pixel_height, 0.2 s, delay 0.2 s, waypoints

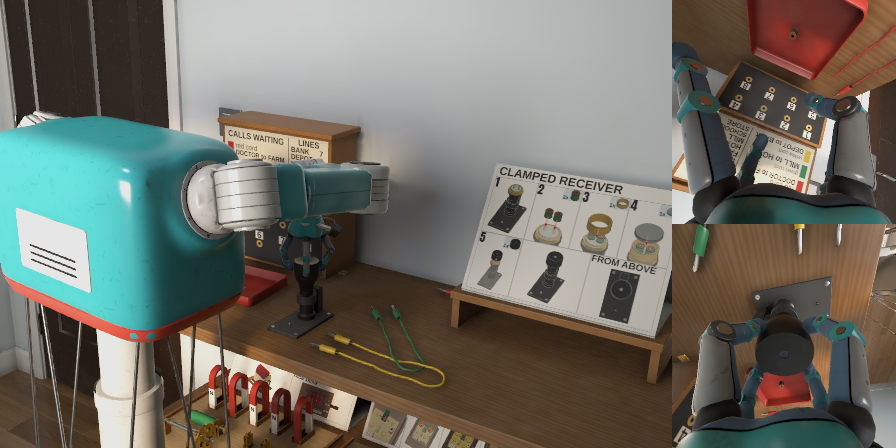R -57 664 1681, -1 100 0, -100 -1 -1, 55, tips 0 -34 122, 35 0 123, 0 34 123, -34 0 123. L -283 598 1834, 44 75 50, -67 64 -37, 60, tips 0 37 123, 95 0 110, 0 -37 123, -95 0 110. Base. Camera 800, 0 32 95, 100 -1 0

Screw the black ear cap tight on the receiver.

R305265136500500500511t500495500i505500500m500506500r495500500 L215215202500500500501t500500500i501500499m500500500r498500499 B501500500
